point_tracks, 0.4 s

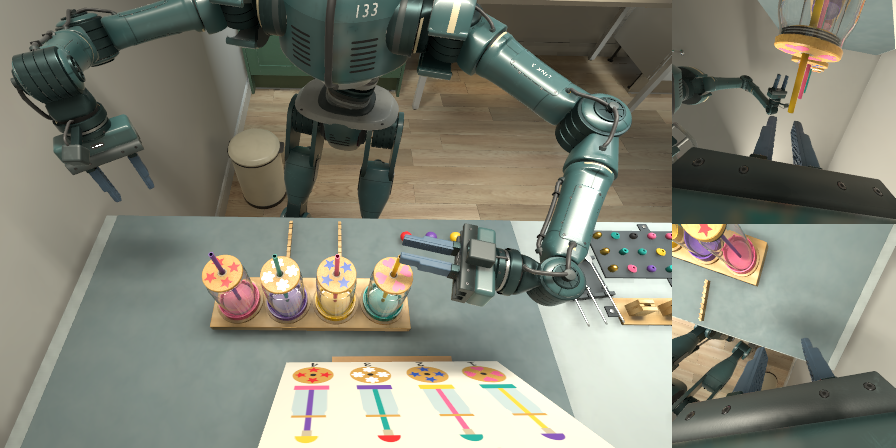R -373 -66 615, 8 65 75, -85 43 -29, 48. L 113 40 520, -97 -21 16, -26 81 -53, 21. Base. Camera 726, 2 -53 -84
0: (89.7, 130.1, 0.525)
1: (149.5, 179.2, 0.625)
2: (111.2, 194.2, 0.605)
10: (489.0, 267.0, 0.501)
11: (406.4, 260.8, 0.509)
12: (410.4, 237.9, 0.531)
base: (0.000, 0.000, 0.000)

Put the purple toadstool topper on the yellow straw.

0: (89.9, 130.0, 0.525)
1: (149.7, 179.2, 0.625)
2: (111.4, 194.2, 0.606)
10: (504.7, 237.9, 0.478)
11: (416.4, 241.9, 0.512)
12: (421.0, 219.1, 0.536)
